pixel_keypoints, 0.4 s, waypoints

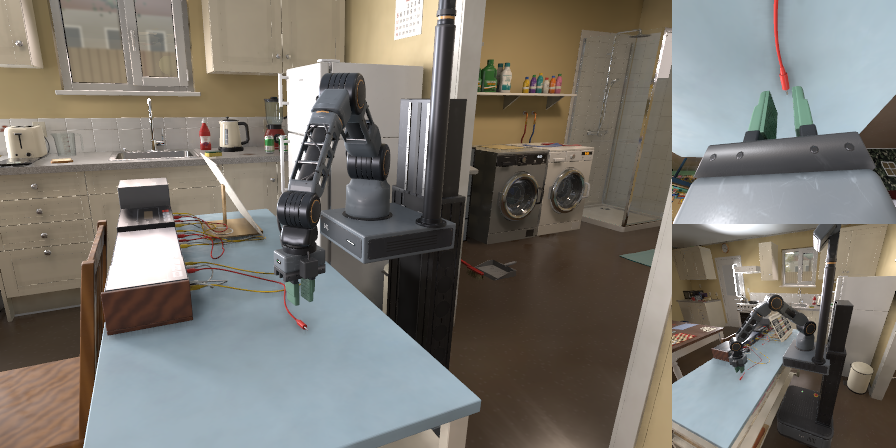R -76 152 901, -1 96 27, 83 -14 54, 22. Base. Camera 472, 1 -96 -28

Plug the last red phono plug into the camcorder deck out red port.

R461564528453644529470636527
